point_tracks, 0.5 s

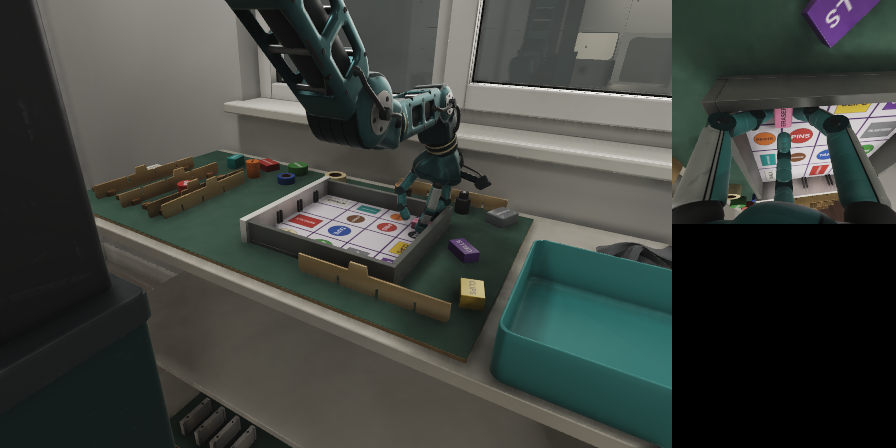R 172 -11 875, -23 87 44, -86 3 -52, 31, tips 0 -23 153, 18 10 156, -24 14 153. Base. Camera 407, 1 -90 -43
0: (437.8, 164.1, 0.823)
1: (427.3, 217.7, 0.888)
2: (408.6, 218.2, 0.862)
3: (0.000, -0.023, 0.153)
4: (0.018, 0.010, 0.156)
5: (-0.024, 0.014, 0.153)
base: (0.000, 0.000, 0.000)

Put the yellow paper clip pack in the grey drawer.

0: (437.7, 164.1, 0.823)
1: (427.9, 217.7, 0.889)
2: (407.7, 218.2, 0.861)
3: (0.000, -0.026, 0.152)
4: (0.023, 0.012, 0.153)
5: (-0.023, 0.013, 0.152)
